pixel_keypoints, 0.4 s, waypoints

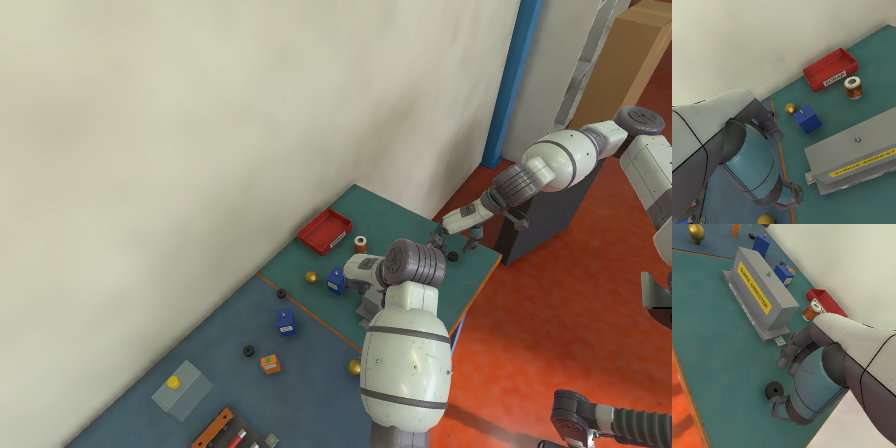R 341 69 1065, 9 67 74, -99 0 13, 43, tips 21 27 153, 33 89 154, 9 90 155. L 75 164 882, 9 67 74, 82 37 -44, 48, tips 22 -11 153, 22 -104 155, 8 -54 93. Base. Camera 923, -10 -66 -74

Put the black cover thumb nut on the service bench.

R624503526627543524608543523t500504499i500498500m500497500 L529557500544613498518591502t500501500i500500500m500500501 B500500500
